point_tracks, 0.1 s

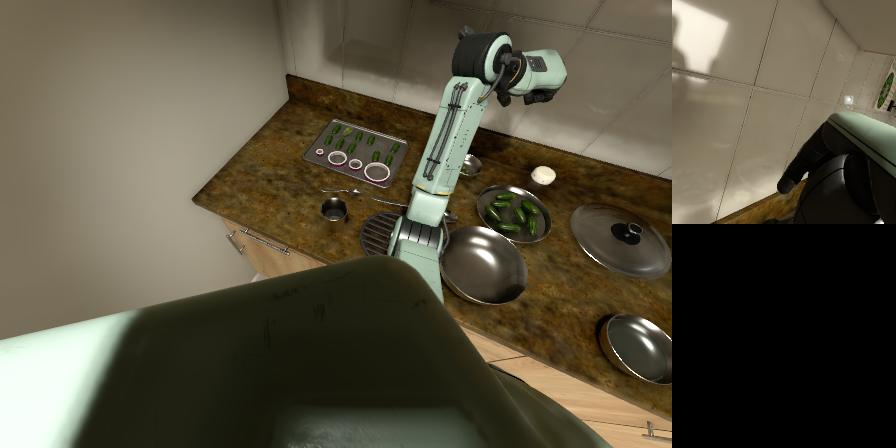R 428 -299 611, 35 11 93, 91 -26 -32, 17, tips 20 31 149, 20 81 151, 8 52 89, -14 48 80. Base. Head 76 58. Camera 1526, 0 -53 -85
0: (536.9, 59.5, 0.500)
1: (509.4, 98.2, 0.617)
2: (527.3, 91.7, 0.606)
3: (0.020, 0.031, 0.149)
4: (0.020, 0.081, 0.151)
5: (0.008, 0.052, 0.089)
6: (-0.014, 0.048, 0.080)
base: (0.000, 0.000, 0.000)
head: (1.328, 1.011)

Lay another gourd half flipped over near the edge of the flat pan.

0: (537.7, 59.8, 0.499)
1: (509.8, 98.4, 0.617)
2: (527.8, 91.8, 0.605)
3: (0.019, 0.030, 0.149)
5: (0.008, 0.053, 0.089)
6: (-0.014, 0.048, 0.079)
base: (0.003, 0.000, 0.036)
